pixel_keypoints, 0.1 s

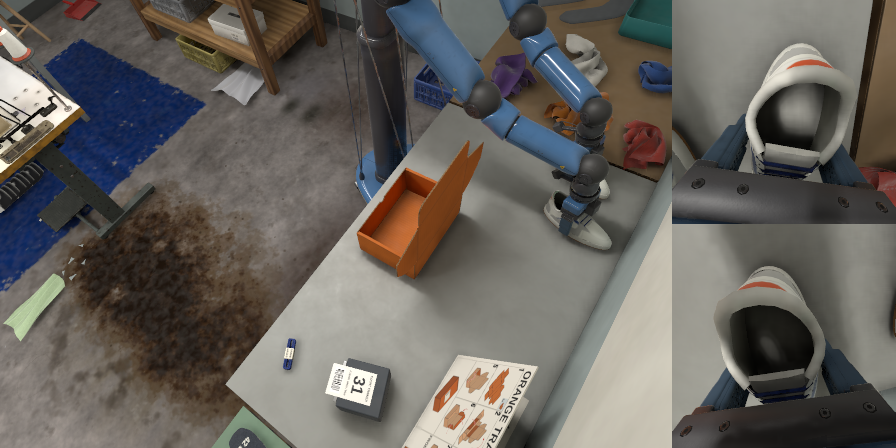R 682 -8 1265, 23 57 79, 76 -61 22, 74. L 741 -167 1346, 23 58 78, 81 -56 18, 74. Base. Camera 2030, -15 -50 -85

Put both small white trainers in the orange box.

R745446482727500483746472482 L750360483753394482733417483
